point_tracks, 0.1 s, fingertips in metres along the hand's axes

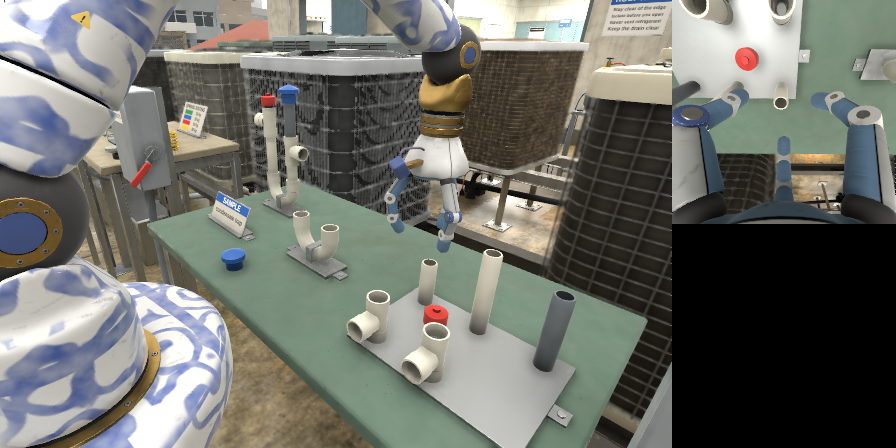R 145 6 598, -2 91 42, -24 -41 88, 76, tips 0 -52 147, 37 21 147, -37 21 147. Base. Camera 413, 1 -90 -43
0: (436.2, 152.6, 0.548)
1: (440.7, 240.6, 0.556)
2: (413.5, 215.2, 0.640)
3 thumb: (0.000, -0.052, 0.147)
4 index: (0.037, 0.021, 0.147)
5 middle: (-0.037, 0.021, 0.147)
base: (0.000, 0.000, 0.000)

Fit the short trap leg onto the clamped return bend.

0: (441.0, 171.6, 0.565)
1: (441.3, 255.0, 0.578)
2: (422.4, 230.8, 0.654)
3 thumb: (0.000, -0.043, 0.147)
4 index: (0.032, 0.018, 0.147)
5 middle: (-0.032, 0.018, 0.147)
